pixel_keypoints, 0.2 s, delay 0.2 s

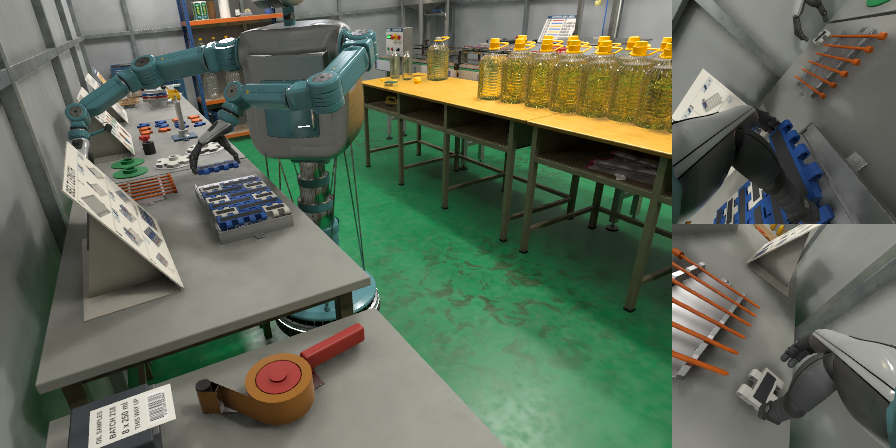R -820 -145 1513, 8 90 43, 13 42 -90, 71, tips 15 4 124, 21 90 125, 4 90 125. L -367 -177 1383, 10 93 36, 90 -24 37, 96, tips 15 21 118, 21 -111 121, 4 -110 123. Base. Camera 1365, -8 -90 -43

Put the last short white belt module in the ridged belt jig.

R243383501260429498251442504t500500500i500500500m500500500 L372366517397418515361428517t499496501i500506502m500505501 B500500500
